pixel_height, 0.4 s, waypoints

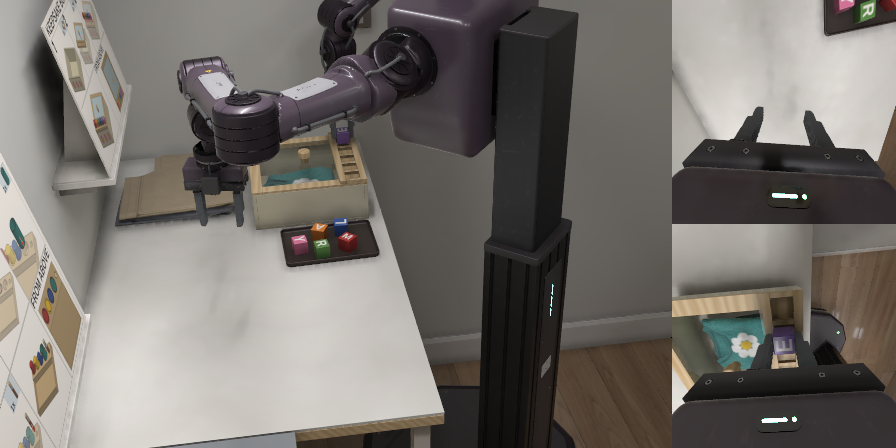R -33 965 1987, 0 100 0, 99 0 12, 29. L -260 899 1503, 0 100 0, 99 0 -12, 58. Base. Camera 1096, -3 52 85, 100 5 0

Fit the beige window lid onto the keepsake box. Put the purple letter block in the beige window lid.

R341135120500500500472 L221218197 B500500500
